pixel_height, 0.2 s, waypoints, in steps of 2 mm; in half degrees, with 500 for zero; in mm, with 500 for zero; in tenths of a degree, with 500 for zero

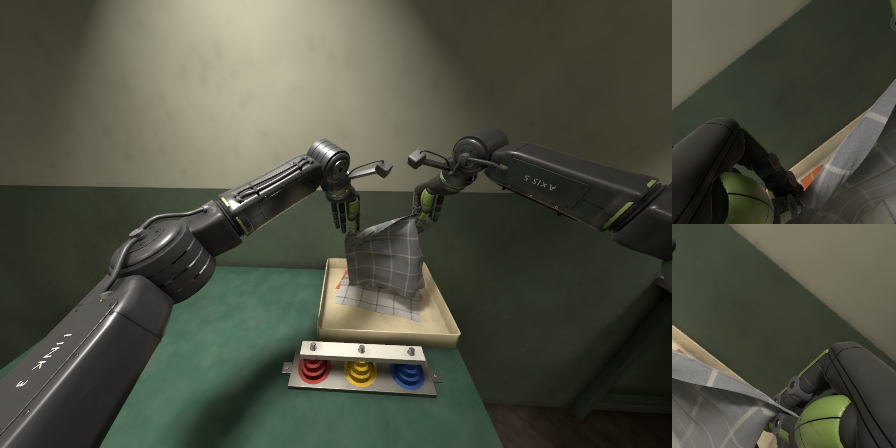R 211 247 514, -9 100 1, -7 -2 100, 0, tips 16 46 123, 23 52 126, 8 51 125, -12 47 122, -27 49 109. L 47 270 521, 13 99 -3, -20 -1 -98, 0, tips 15 -41 125, 22 -51 126, 8 -51 125, -12 -47 122, -27 -49 110. Base. Camera 1309, 0 44 90, 100 0 0

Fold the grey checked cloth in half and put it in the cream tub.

R417222531498497497500t505536478i495475488m497488494r500500500l500500500 L352230517500500500500t505459476i496525487m496513493r500499500l500500500 B500500500
